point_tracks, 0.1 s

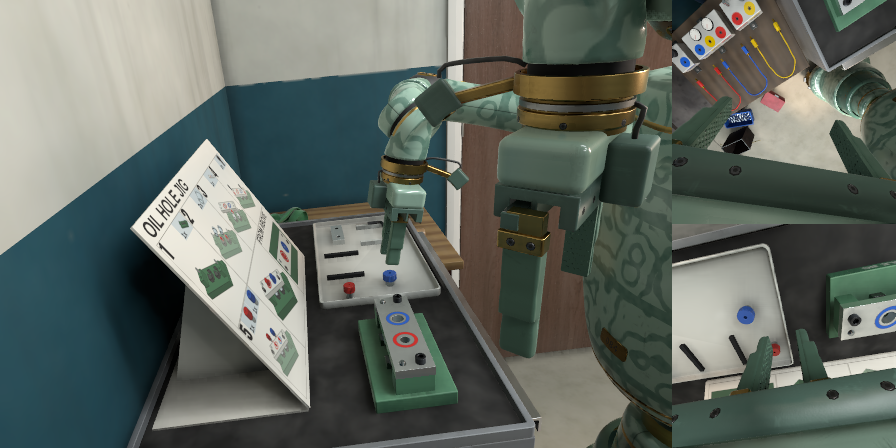R 87 45 742, -10 93 36, 12 37 -92, 28. L 153 48 329, 8 92 39, 65 -34 68, 110. Base. Camera 1388, -9 -92 -39
0: (400.4, 178.7, 0.699)
1: (385.9, 244.8, 0.764)
2: (392.7, 257.5, 0.720)
10: (571.1, 121.4, 0.283)
11: (577.9, 255.4, 0.373)
12: (514.8, 337.5, 0.285)
base: (0.000, 0.000, 0.000)

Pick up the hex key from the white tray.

0: (401.2, 172.8, 0.734)
1: (381.5, 237.4, 0.794)
2: (392.3, 248.4, 0.751)
10: (570.9, 121.3, 0.283)
11: (577.8, 255.5, 0.373)
12: (514.7, 337.5, 0.285)
